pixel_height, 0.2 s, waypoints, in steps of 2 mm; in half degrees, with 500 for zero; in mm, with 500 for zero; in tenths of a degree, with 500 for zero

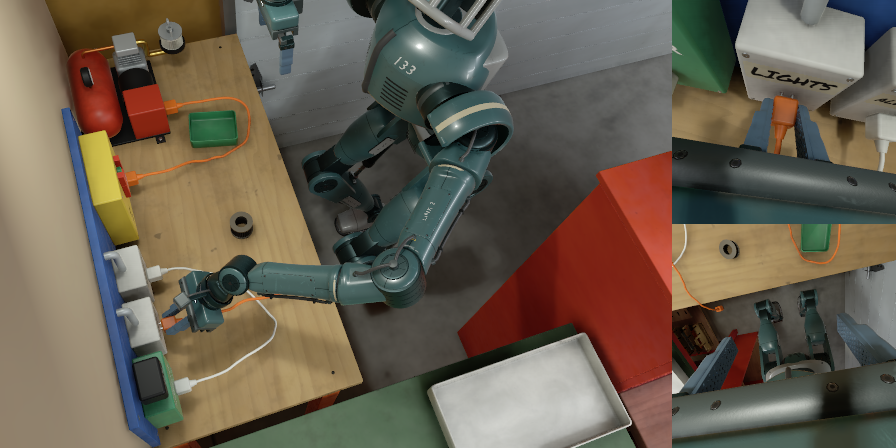R -22 919 809, 0 100 0, -35 0 94, 110. L -207 1271 380, -66 71 -24, -33 1 94, 24. Base. Camera 2099, 9 90 43, 100 -10 0

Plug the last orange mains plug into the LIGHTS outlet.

R273042590500500500500 L164323414500500502477 B500500500
